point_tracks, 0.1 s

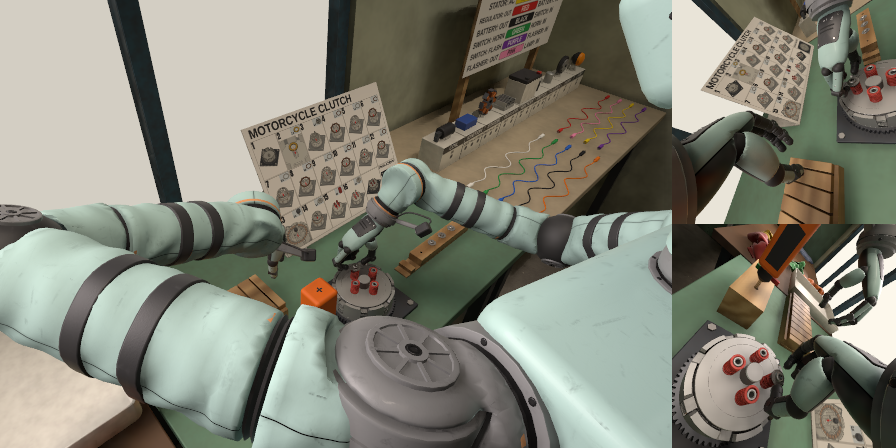R 36 86 858, -6 75 66, -91 23 -34, 16, tips 14 20 91, 14 59 92, 5 37 62. L -108 71 766, -6 76 65, -1 65 -76, 28, tips 13 -19 104, 20 -59 106, 6 -59 105. Base. Camera 709, 6 -76 -65
0: (358.8, 220.8, 0.778)
1: (361.2, 263.6, 0.864)
2: (345.1, 268.3, 0.852)
3: (0.014, 0.020, 0.091)
4: (0.014, 0.059, 0.092)
5: (0.005, 0.037, 0.062)
10: (271.9, 211.0, 0.688)
11: (272.7, 273.0, 0.748)
12: (275.9, 253.6, 0.784)
13: (0.013, -0.019, 0.104)
14: (0.020, -0.059, 0.106)
15: (0.006, -0.059, 0.105)
base: (0.000, 0.000, 0.000)

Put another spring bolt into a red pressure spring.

0: (365.8, 210.3, 0.775)
1: (367.5, 254.7, 0.859)
2: (351.8, 258.7, 0.849)
3: (0.014, 0.021, 0.091)
4: (0.014, 0.058, 0.092)
5: (0.005, 0.037, 0.063)
10: (271.8, 211.0, 0.688)
11: (272.6, 273.1, 0.748)
12: (275.8, 253.6, 0.784)
13: (0.013, -0.018, 0.104)
15: (0.006, -0.060, 0.105)
